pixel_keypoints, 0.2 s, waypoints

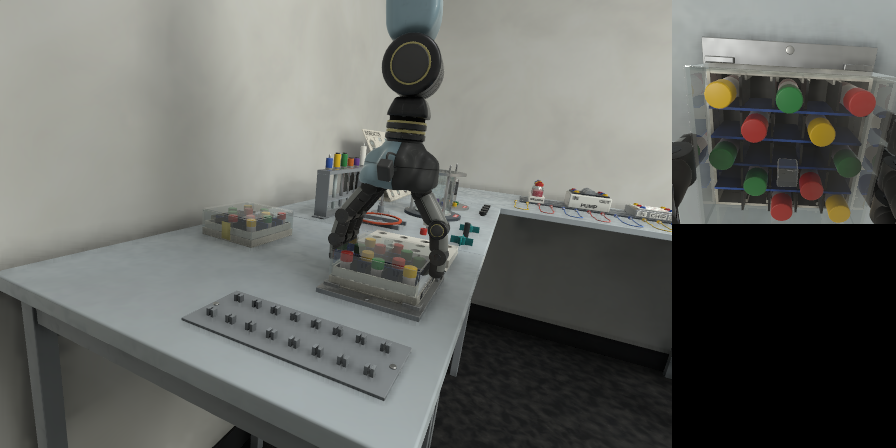R 86 46 597, -10 97 23, -90 -19 40, 134, tips 0 -77 179, 30 80 179, 0 80 180, -30 80 180. Camera 235, 9 -97 -23

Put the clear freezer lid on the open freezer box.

R561435502595560507513532497t500509502i500495502m500495502r500495502
